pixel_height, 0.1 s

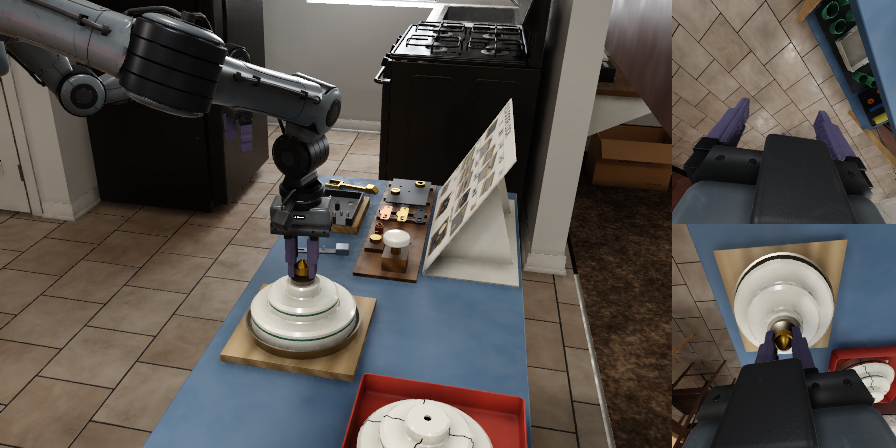R -51 553 924, 0 100 0, 99 0 -10, 23. L -244 555 1554, 0 100 0, 49 0 -87, 94. Base. Camera 684, 0 45 89, 100 -1 0

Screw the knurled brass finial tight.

R301267130500527500477 L237140129 B500500500
